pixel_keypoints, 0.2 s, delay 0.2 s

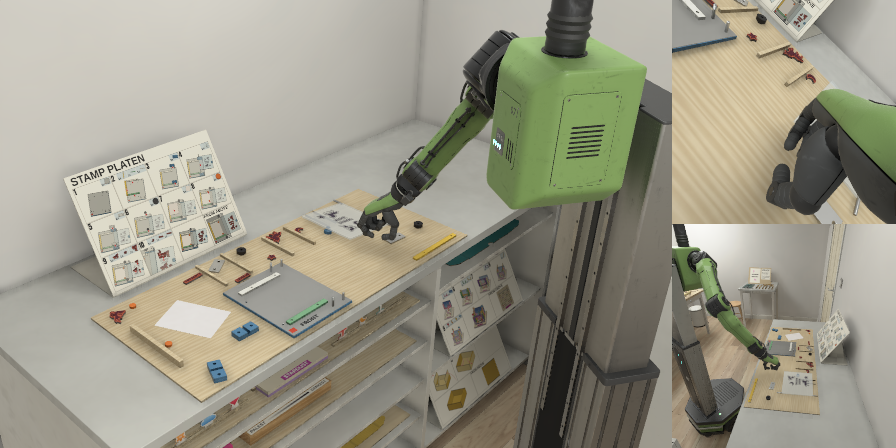R 109 40 2013, 3 90 45, -90 -17 40, 10, tips 18 29 106, 18 65 108, 7 44 74, -10 40 66. Base. Camera 1067, 2 -87 -49

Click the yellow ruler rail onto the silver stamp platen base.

R541459501546523500536520501t500500500i500500500m500501499r500500500 B500500433
